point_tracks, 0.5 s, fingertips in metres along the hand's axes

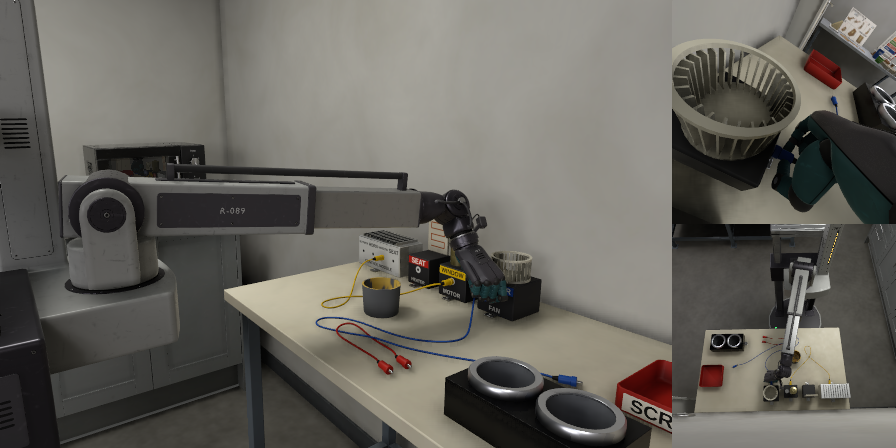R 338 179 1115, 6 92 39, 49 31 -81, 0, tips 16 36 103, 19 59 104, 7 33 70, -8 29 64, -17 31 56. Base. Camera 1297, -1 -98 -21
0: (488.2, 254.6, 1.069)
1: (481.7, 300.4, 1.123)
2: (488.3, 304.3, 1.107)
3 thumb: (0.016, 0.036, 0.103)
4 index: (0.019, 0.059, 0.104)
5 middle: (0.007, 0.033, 0.070)
6 ring: (-0.008, 0.029, 0.064)
7 little: (-0.017, 0.031, 0.056)
base: (0.000, 0.000, 0.000)

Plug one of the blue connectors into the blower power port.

0: (489.7, 253.8, 1.073)
1: (483.3, 299.4, 1.128)
2: (489.8, 303.3, 1.112)
3 thumb: (0.020, 0.052, 0.094)
4 index: (0.022, 0.043, 0.093)
5 middle: (0.007, 0.033, 0.071)
6 ring: (-0.008, 0.029, 0.063)
7 little: (-0.016, 0.031, 0.057)
